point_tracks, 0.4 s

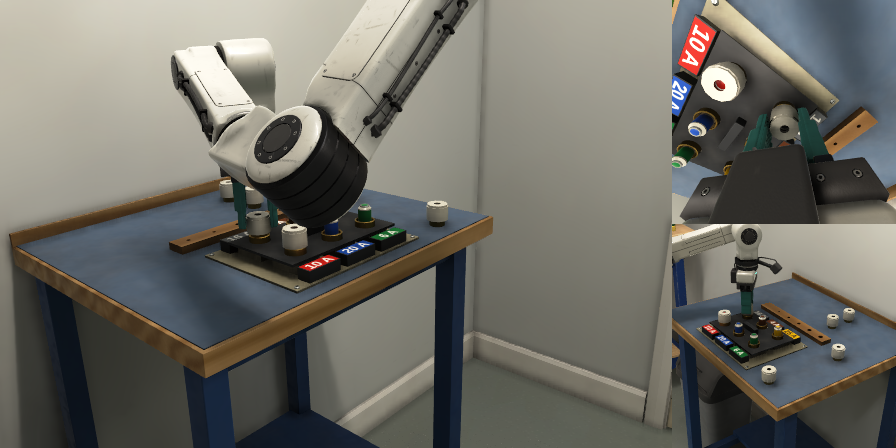R -118 -9 997, 4 94 33, -99 7 -8, 36. Base. Camera 373, -3 -95 -32
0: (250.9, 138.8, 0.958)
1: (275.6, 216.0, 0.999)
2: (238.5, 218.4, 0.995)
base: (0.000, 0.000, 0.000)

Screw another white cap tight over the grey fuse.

0: (250.7, 139.0, 0.958)
1: (271.2, 218.0, 0.992)
2: (242.9, 216.8, 1.003)
